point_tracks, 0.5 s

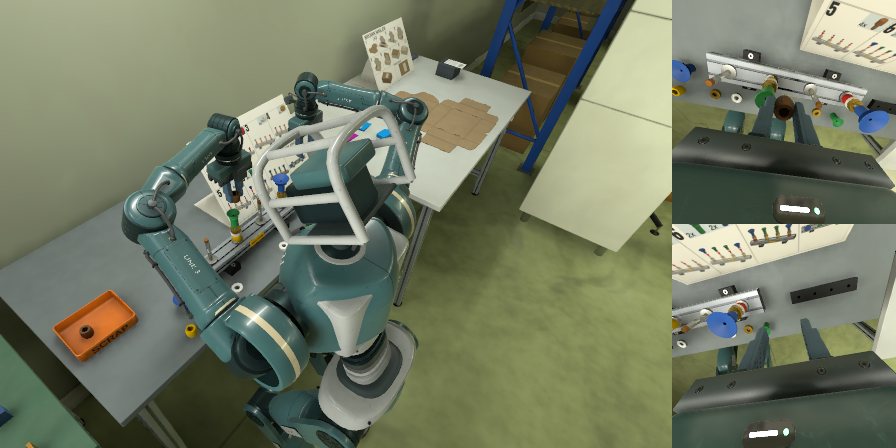R -97 -235 1202, -7 70 71, 57 -55 61, 46. L -280 -81 1049, -7 70 71, 58 -55 60, 26. Base. Camera 1734, 7 -70 -71
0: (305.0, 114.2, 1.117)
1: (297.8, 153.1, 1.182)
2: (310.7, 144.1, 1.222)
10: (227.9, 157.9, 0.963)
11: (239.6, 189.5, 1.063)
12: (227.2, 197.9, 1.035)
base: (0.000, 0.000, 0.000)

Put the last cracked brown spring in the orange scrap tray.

0: (305.0, 114.2, 1.117)
1: (297.8, 153.2, 1.182)
2: (310.7, 144.1, 1.222)
10: (184.5, 181.8, 0.910)
11: (197.1, 215.5, 1.001)
12: (191.0, 219.7, 0.989)
